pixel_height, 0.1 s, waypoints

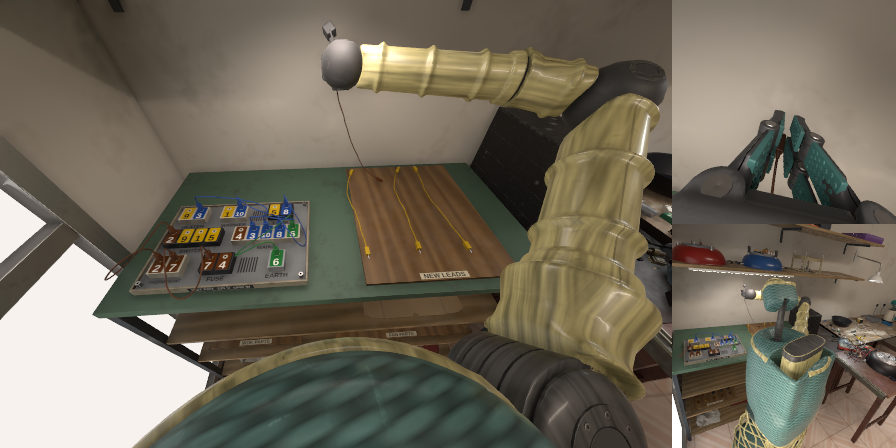R -3 154 776, -7 21 98, 100 0 7, 11. Base. Head -22 46. Camera 528, 0 72 69, 100 0 0

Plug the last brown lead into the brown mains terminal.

R312066378500500500489 B500500500 E501500
